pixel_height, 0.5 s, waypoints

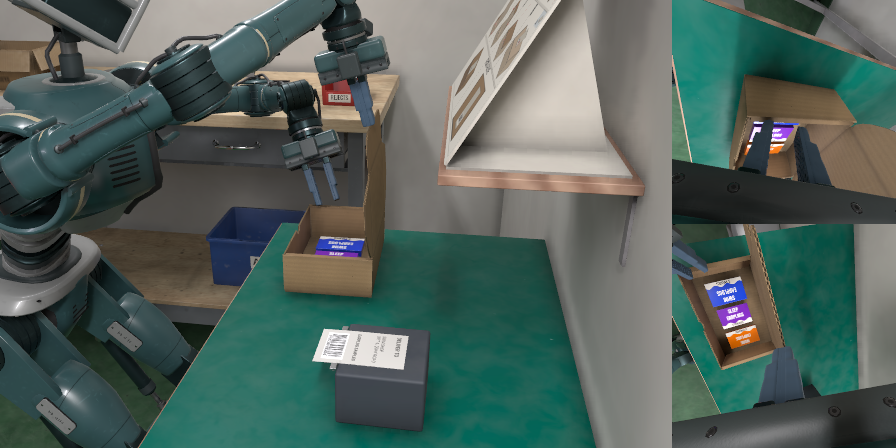R 51 281 1104, 27 96 -3, 95 -27 -15, 0. L -21 477 1254, 29 85 -44, 95 -32 0, 25. Base. Camera 568, 0 39 92, 100 1 0

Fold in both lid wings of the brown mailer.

R348128267500500502501 L326199084501500501501 B500500500
